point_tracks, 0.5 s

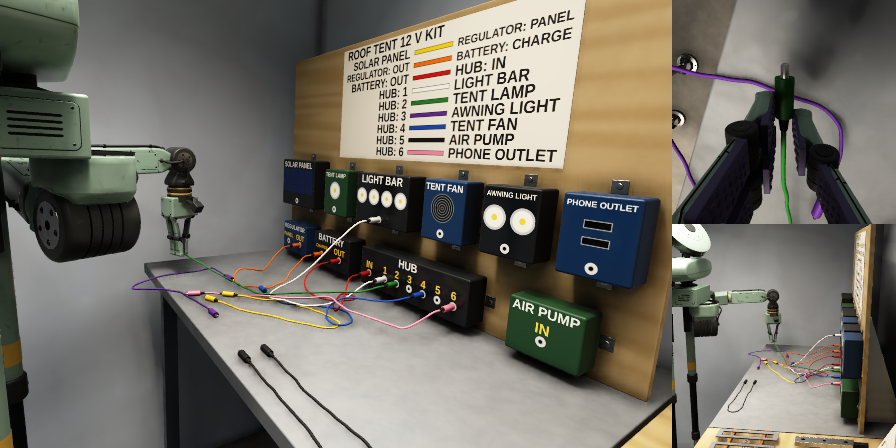R -434 69 1143, -5 98 17, 53 -12 84, 11. Base. Camera 350, 5 -99 -16
0: (178.8, 205.1, 1.122)
1: (174.8, 248.7, 1.130)
2: (184.4, 246.8, 1.156)
base: (0.000, 0.000, 0.000)

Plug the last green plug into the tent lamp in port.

0: (183.8, 170.3, 1.044)
1: (178.8, 216.7, 1.060)
2: (189.4, 216.3, 1.074)
